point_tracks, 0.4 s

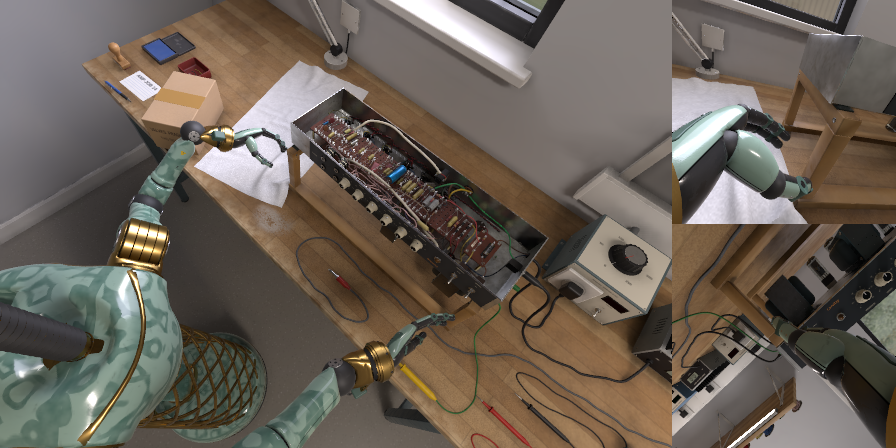R 195 231 608, 95 32 0, 27 -81 53, 15, tips 57 74 73, 26 98 98, 5 104 104. L -155 -177 878, 72 63 29, -49 76 -44, 48, tips 12 -9 104, 18 -69 105, 4 -69 105. Camera 809, 7 -47 -88
0: (380.1, 330.4, 0.609)
1: (442.6, 361.6, 0.599)
2: (444.6, 342.1, 0.618)
3: (0.057, 0.074, 0.073)
4: (0.026, 0.098, 0.098)
5: (0.005, 0.104, 0.104)
10: (238.0, 121.1, 0.843)
11: (267.6, 163.4, 0.863)
12: (282.4, 145.9, 0.893)
13: (0.012, -0.009, 0.104)
14: (0.018, -0.069, 0.105)
15: (0.004, -0.069, 0.105)

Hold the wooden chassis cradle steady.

0: (380.1, 330.4, 0.609)
1: (442.6, 361.6, 0.599)
2: (444.6, 342.0, 0.618)
3: (0.057, 0.073, 0.073)
5: (0.005, 0.105, 0.104)
10: (250.4, 131.8, 0.855)
11: (280.6, 171.6, 0.878)
12: (292.3, 157.1, 0.902)
13: (0.012, -0.015, 0.104)
14: (0.018, -0.063, 0.105)
15: (0.004, -0.063, 0.105)
